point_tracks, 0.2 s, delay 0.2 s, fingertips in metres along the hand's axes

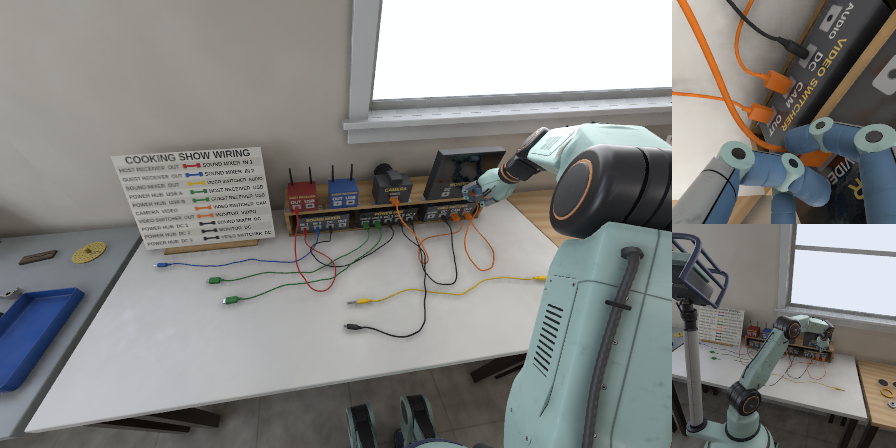R 453 -75 739, -6 37 93, -12 -92 36, 13, tips 0 23 107, 9 4 133, -10 5 132. Base. Head -8 45. Camera 596, 0 -71 -71
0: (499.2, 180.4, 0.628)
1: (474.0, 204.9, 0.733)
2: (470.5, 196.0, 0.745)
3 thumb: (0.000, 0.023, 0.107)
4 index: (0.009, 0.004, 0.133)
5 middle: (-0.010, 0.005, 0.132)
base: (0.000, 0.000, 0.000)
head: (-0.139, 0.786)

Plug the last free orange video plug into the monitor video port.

0: (502.4, 180.0, 0.617)
1: (476.5, 205.3, 0.722)
2: (472.9, 195.6, 0.735)
3 thumb: (0.000, -0.018, 0.134)
4 index: (0.013, 0.008, 0.133)
5 middle: (-0.014, 0.008, 0.133)
head: (-0.139, 0.788)
